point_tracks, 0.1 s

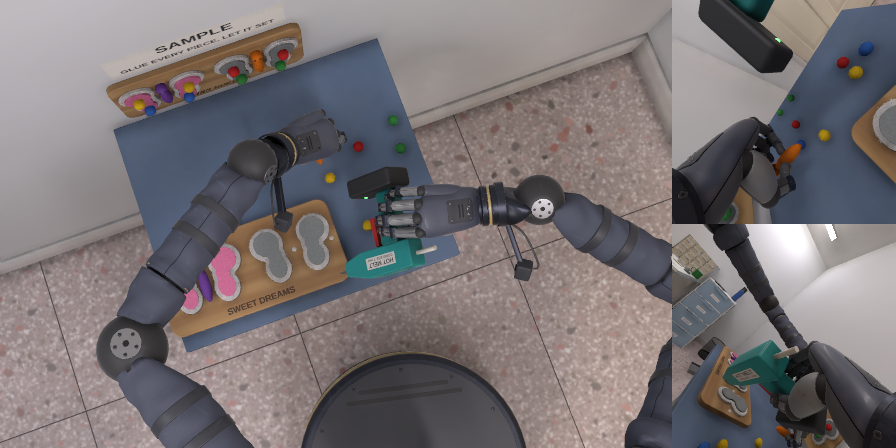R 87 1 1232, -71 4 70, -69 12 -71, 22, tips 16 27 125, 21 64 126, 5 63 125, -13 61 122, -28 60 109. L -37 -141 1370, -10 -19 98, -96 28 -4, 4, tips 18 -32 107, 18 -59 108, 7 -44 67, -10 -40 59, -21 -40 54. Base. Camera 2164, 0 -14 -99
0: (455.2, 220.1, 1.148)
1: (400.2, 222.0, 1.247)
2: (382.5, 225.4, 1.217)
3: (0.016, 0.027, 0.125)
4: (0.021, 0.064, 0.126)
5: (0.005, 0.063, 0.125)
6: (-0.013, 0.061, 0.122)
7: (-0.028, 0.060, 0.109)
10: (318.9, 147.7, 1.253)
11: (306.8, 142.4, 1.369)
12: (320.3, 138.5, 1.370)
13: (0.018, -0.032, 0.107)
14: (0.018, -0.059, 0.108)
15: (0.007, -0.044, 0.067)
16: (-0.010, -0.040, 0.059)
17: (-0.021, -0.040, 0.054)
base: (0.000, 0.000, 0.000)

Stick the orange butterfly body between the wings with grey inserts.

0: (455.9, 220.5, 1.147)
1: (397.6, 222.7, 1.240)
2: (386.3, 224.9, 1.221)
3: (0.015, 0.061, 0.112)
4: (0.021, 0.049, 0.121)
5: (0.004, 0.055, 0.121)
6: (-0.012, 0.057, 0.120)
7: (-0.028, 0.058, 0.108)
10: (313.2, 180.1, 1.245)
11: (302.4, 172.1, 1.362)
12: (313.7, 168.6, 1.363)
13: (0.018, -0.038, 0.104)
14: (0.019, -0.052, 0.105)
15: (0.007, -0.044, 0.064)
16: (-0.010, -0.041, 0.057)
17: (-0.021, -0.039, 0.053)
